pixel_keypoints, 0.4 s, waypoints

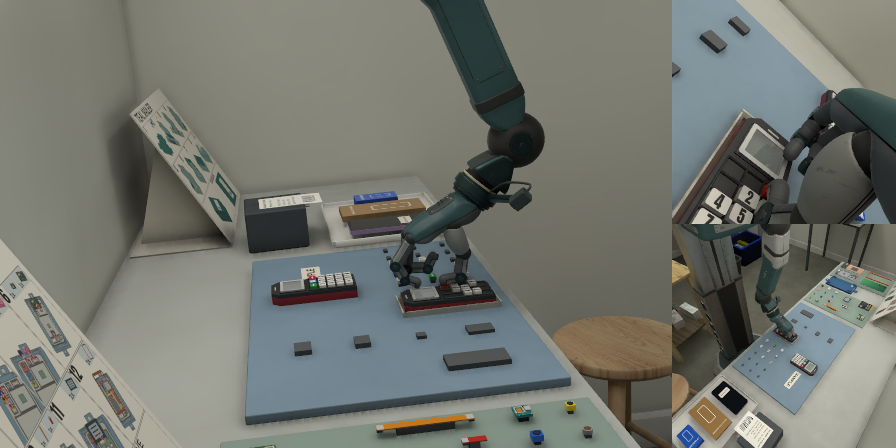R 132 91 1216, 1 97 26, -100 1 -1, 12, tips 17 29 105, 17 67 108, 6 44 74. Camera 1249, -9 -96 -26

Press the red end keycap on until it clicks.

R592440516602564516576564515t502495504i500500500m500500500
